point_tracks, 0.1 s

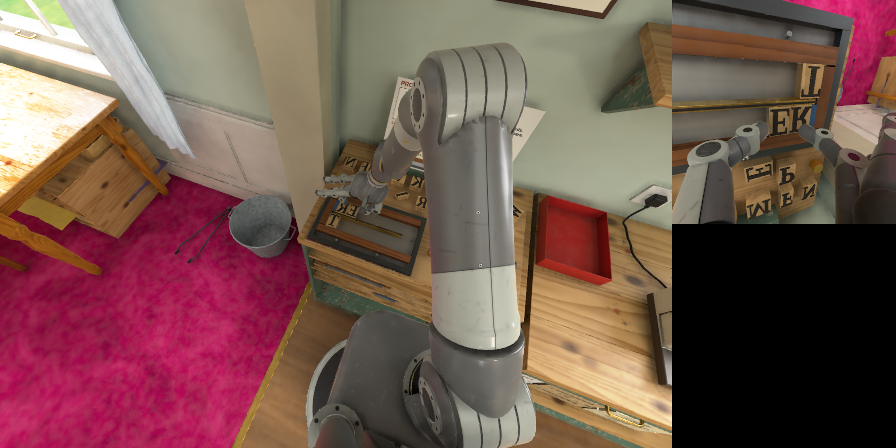R 62 -63 965, -30 36 88, -88 -47 -10, 40, tips 0 -33 176, 30 124 158, 0 30 178, -30 123 158. Base. Camera 878, 0 -50 -87
0: (367.8, 187.4, 0.859)
1: (361.3, 208.5, 0.968)
2: (345.8, 200.1, 0.962)
3: (0.000, -0.033, 0.176)
4: (0.030, 0.124, 0.158)
5: (0.000, 0.030, 0.178)
6: (-0.030, 0.123, 0.158)
base: (0.000, 0.000, 0.000)

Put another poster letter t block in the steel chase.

0: (371.8, 183.3, 0.850)
1: (365.4, 205.5, 0.959)
2: (349.2, 196.8, 0.954)
3: (0.000, -0.034, 0.176)
4: (0.030, 0.125, 0.157)
5: (0.000, 0.031, 0.178)
6: (-0.030, 0.125, 0.157)
